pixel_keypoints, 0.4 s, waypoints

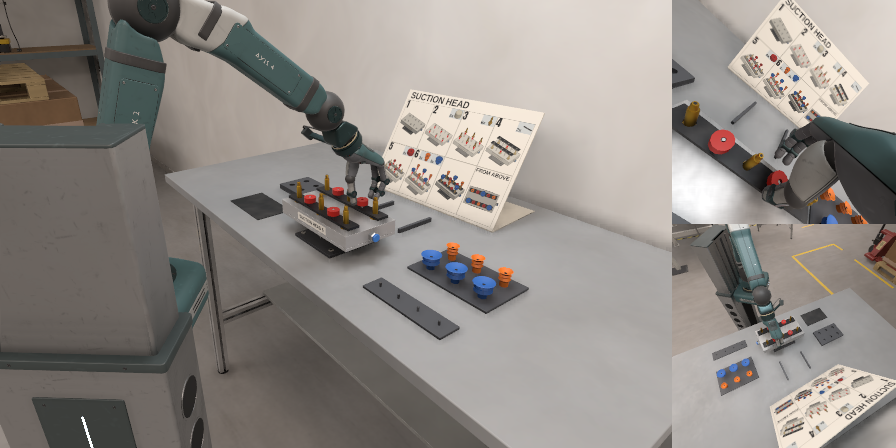R 66 -62 1078, 0 91 42, 84 -23 49, 39, tips 13 16 125, 24 69 125, 6 70 125. Base. Camera 511, -1 -90 -43

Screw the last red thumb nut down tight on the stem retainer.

R539378510530457514546451507t502514498i500500500m500500500 B500500500
